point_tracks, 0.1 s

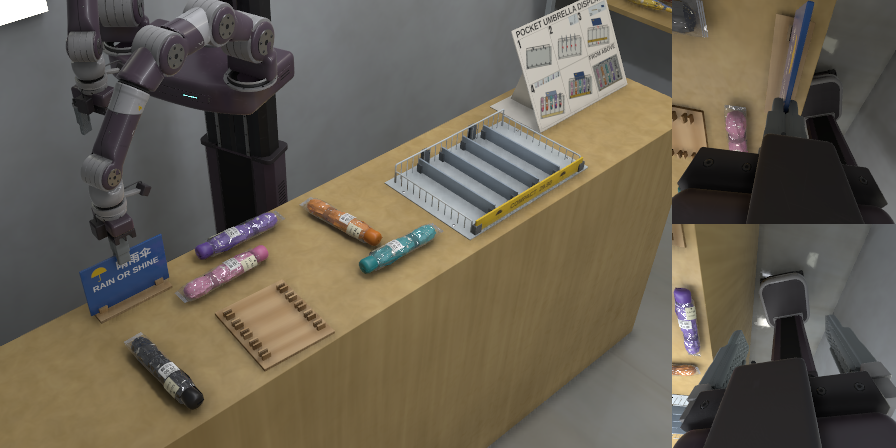R -542 -211 1950, 1 77 64, -88 -29 37, 94. L -463 69 1813, 2 77 64, -63 -48 60, 4. Base. Camera 2277, -1 -77 -63
0: (92.5, 87.3, 1.874)
1: (121.7, 138.7, 1.929)
2: (83.4, 126.3, 1.971)
10: (110.5, 211.8, 1.737)
11: (118.2, 252.3, 1.820)
12: (123.6, 257.9, 1.806)
base: (0.000, 0.000, 0.000)

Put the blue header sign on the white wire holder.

0: (92.4, 87.4, 1.874)
1: (121.6, 138.8, 1.929)
2: (83.3, 126.4, 1.971)
10: (109.9, 209.8, 1.733)
11: (118.1, 250.9, 1.816)
12: (122.6, 255.6, 1.803)
